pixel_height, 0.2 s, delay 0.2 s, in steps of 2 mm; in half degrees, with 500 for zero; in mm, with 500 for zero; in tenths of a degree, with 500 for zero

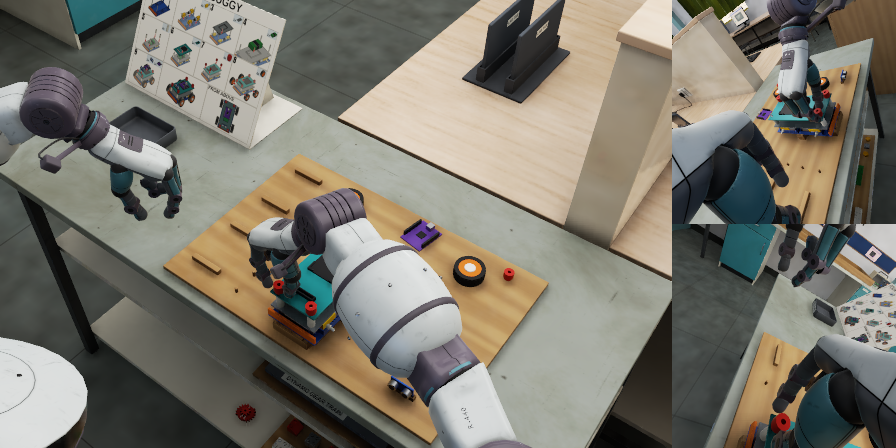R -105 1015 829, 0 100 -2, -67 1 75, 11, tips 16 34 154, 31 75 156, 9 55 87. L -315 922 913, 0 100 -1, -99 0 -11, 13, tips 22 -34 153, 23 -81 155, 9 -55 93. Base. Camera 1905, 0 72 69, 100 0 0

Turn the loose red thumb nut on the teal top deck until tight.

R277281445500500500489t498516499i503484497m500500500 L154209491500500500501t500500500i500500500m500500500 B500500500
